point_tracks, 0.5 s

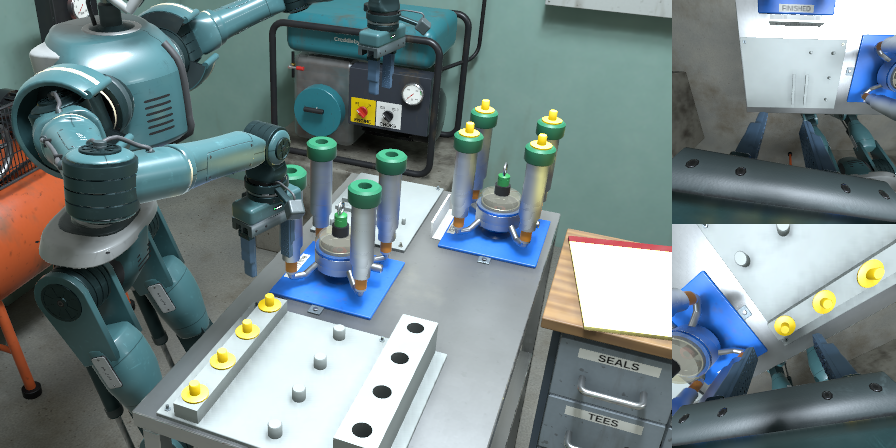R -111 58 1228, -2 87 50, -67 36 -65, 72. L 93 -290 1545, -1 87 49, -56 40 -73, 42. Base. Camera 783, 2 -87 -49
0: (266.0, 193.8, 1.168)
1: (287.9, 247.1, 1.258)
2: (247.5, 268.8, 1.198)
10: (382.0, 26.6, 1.487)
11: (371.5, 88.1, 1.522)
12: (387.1, 80.4, 1.568)
base: (0.000, 0.000, 0.000)

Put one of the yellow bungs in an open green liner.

0: (265.9, 220.9, 1.192)
1: (287.4, 271.4, 1.282)
2: (247.8, 293.9, 1.222)
10: (382.0, 26.6, 1.487)
11: (371.5, 88.0, 1.522)
12: (387.0, 80.3, 1.568)
